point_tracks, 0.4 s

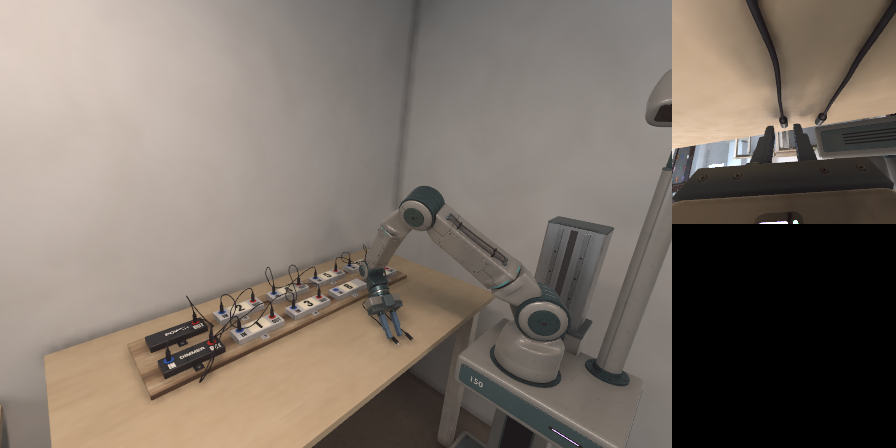R 183 345 1007, 26 84 -48, 92 -7 38, 26. Base. Camera 646, 4 -95 -30
0: (380.3, 296.3, 1.065)
1: (386.6, 333.7, 0.999)
2: (399.1, 330.7, 1.016)
base: (0.000, 0.000, 0.000)

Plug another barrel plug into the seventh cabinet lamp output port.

0: (380.1, 299.3, 1.068)
1: (386.4, 336.8, 1.002)
2: (398.8, 333.8, 1.019)
